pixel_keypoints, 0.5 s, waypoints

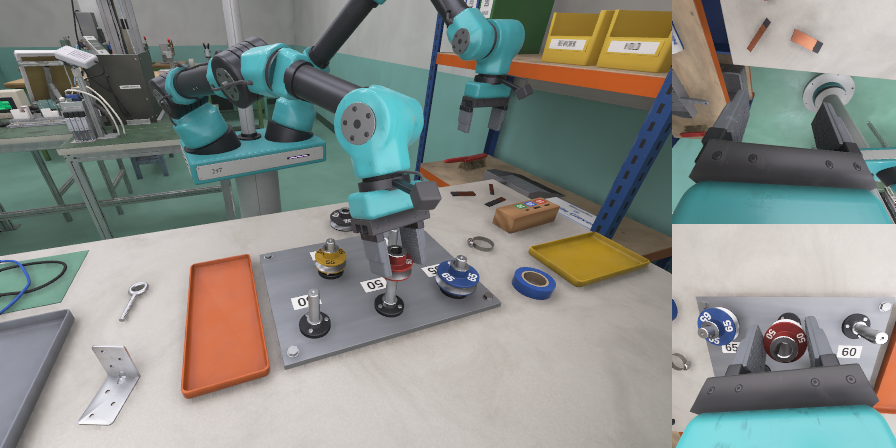R 86 51 446, 20 97 16, -88 25 -41, 49. L 368 -253 816, 0 86 51, -97 12 -20, 78. Camera 380, 0 -85 -52

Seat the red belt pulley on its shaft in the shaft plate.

R544438515575554508542572517 L653275500
